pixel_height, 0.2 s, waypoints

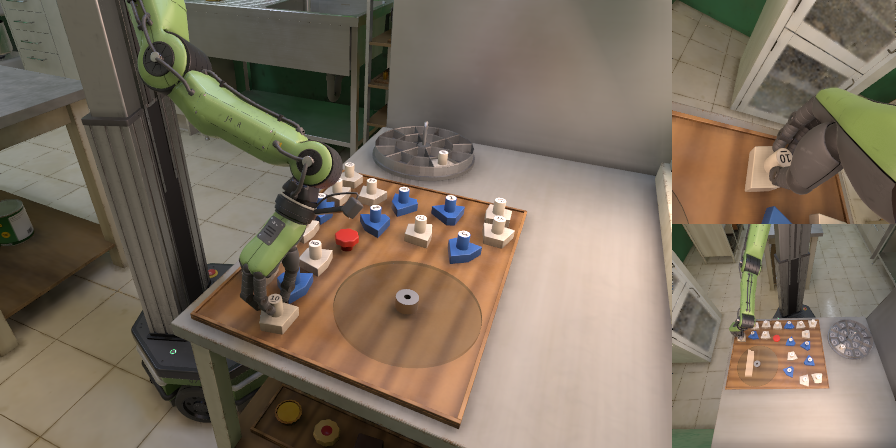R -99 513 551, 0 100 0, -75 0 -67, 16, tips 15 31 124, 24 62 125, 6 62 125, -10 40 63. Base. Camera 568, 0 56 83, 100 1 0

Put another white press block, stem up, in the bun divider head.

R274287079498499502485t502516495i499490497m500492497r500500497 B500500500
